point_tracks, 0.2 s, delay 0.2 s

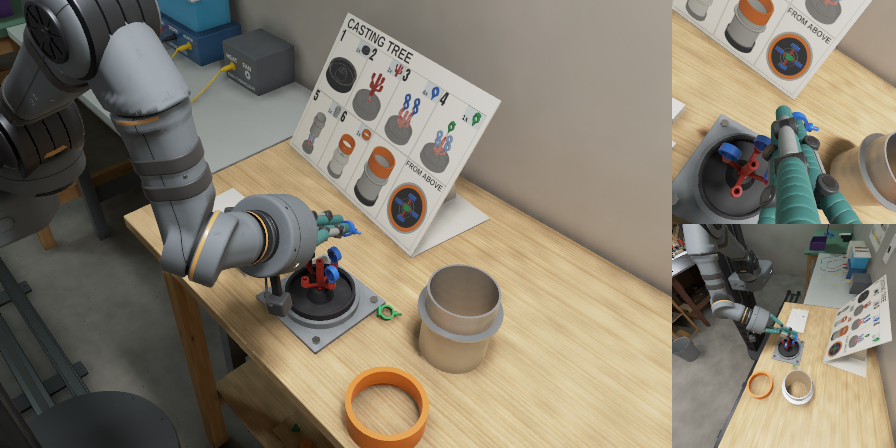R 2 4 869, 48 -6 87, 62 -68 -39, 4. Base. Camera 1575, 1 -75 -66
0: (292.2, 231.2, 0.765)
1: (331.6, 231.0, 0.874)
2: (341.5, 220.2, 0.865)
base: (0.000, 0.000, 0.000)

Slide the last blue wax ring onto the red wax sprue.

0: (257.1, 250.1, 0.758)
1: (312.9, 225.7, 0.852)
2: (323.3, 227.0, 0.840)
